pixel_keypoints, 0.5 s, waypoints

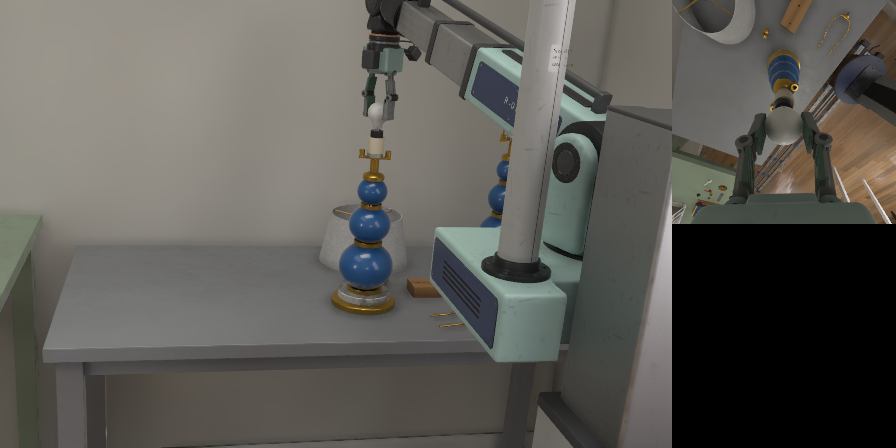R 89 -236 1717, -6 96 28, 69 25 -68, 43. Base. Camera 1412, 7 -96 -29

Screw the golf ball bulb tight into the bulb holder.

R546246500548330501534334499 B500501500
